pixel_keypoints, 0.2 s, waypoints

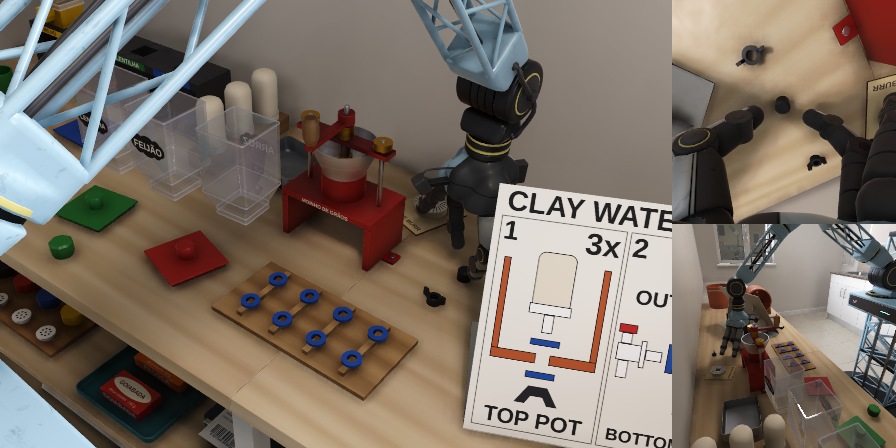R 196 40 1089, -4 79 62, -24 -60 76, 45, tips 0 -36 175, 30 114 166, 0 33 177, -30 116 165. Camera 728, 2 -80 -59

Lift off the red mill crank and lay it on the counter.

R641379467638507466618463473t500496500i500510492m500503501r500505495
